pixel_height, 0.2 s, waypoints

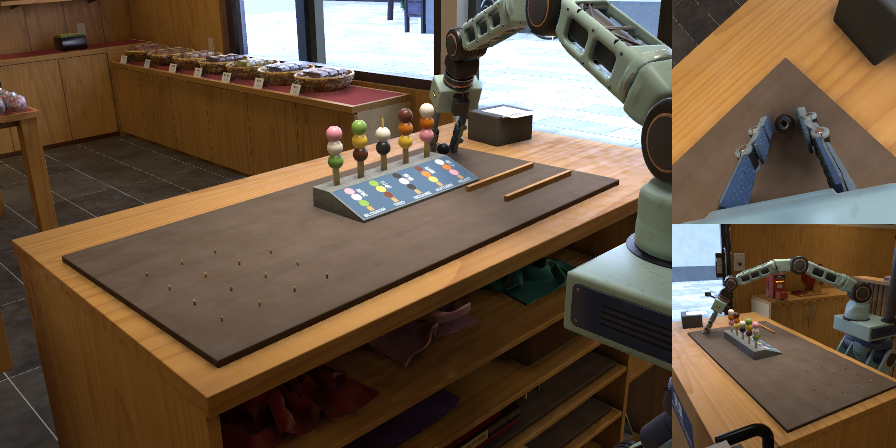R 231 430 1642, -10 88 47, 98 0 20, 41. Base. Camera 468, -2 35 94, 100 5 0

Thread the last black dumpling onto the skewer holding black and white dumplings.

R443143038500500500482 B500500500
